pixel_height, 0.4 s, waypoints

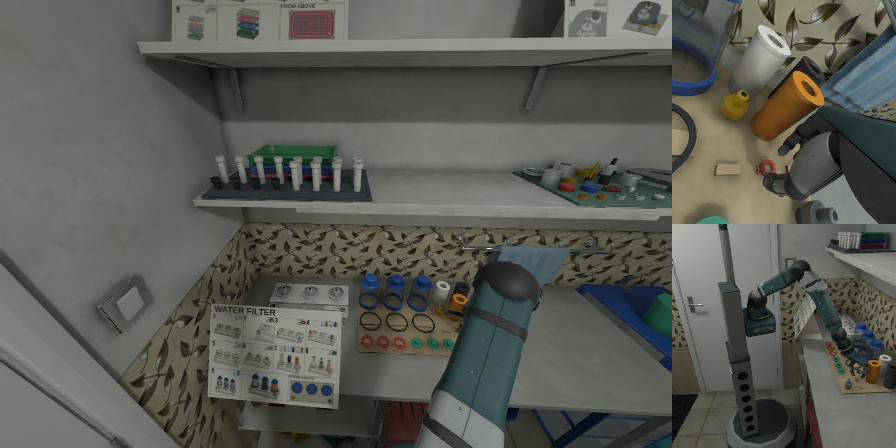R 501 802 566, 0 100 0, 62 0 79, 16, tips 15 25 124, 15 69 125, 6 43 74. Base. Camera 847, 0 50 86, 100 0 0

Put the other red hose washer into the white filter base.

R459328025499499500500t500500500i499501500m500500500 B500500500
